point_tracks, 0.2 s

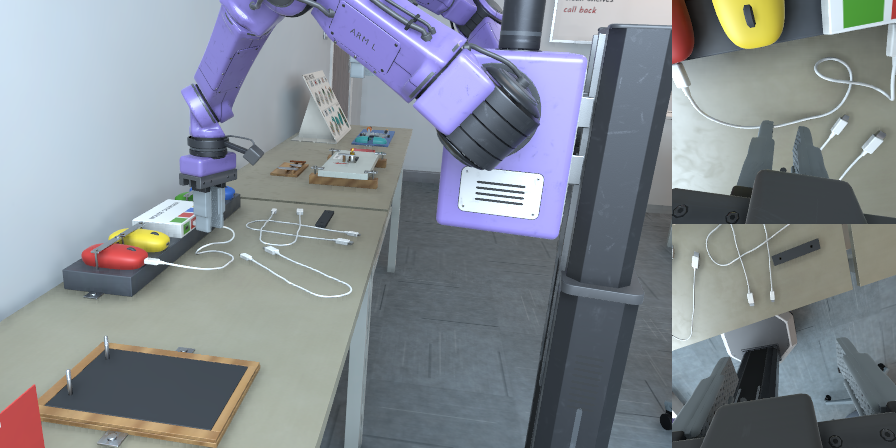R 59 -316 1213, -5 95 30, 31 -27 91, 94. L -224 -3 1043, -5 95 30, 50 -24 83, 21. Base. Camera 413, 4 -95 -30
0: (367.3, 8.1, 1.177)
1: (356.0, 70.9, 1.162)
2: (370.8, 68.9, 1.265)
10: (207.6, 154.6, 1.007)
11: (216.6, 218.6, 1.060)
12: (200.8, 224.1, 1.026)
base: (0.000, 0.000, 0.000)

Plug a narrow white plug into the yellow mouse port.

0: (367.4, 8.1, 1.177)
1: (356.1, 70.8, 1.162)
2: (370.9, 68.9, 1.265)
10: (234.7, 150.8, 1.060)
11: (243.9, 212.3, 1.111)
12: (226.1, 216.4, 1.082)
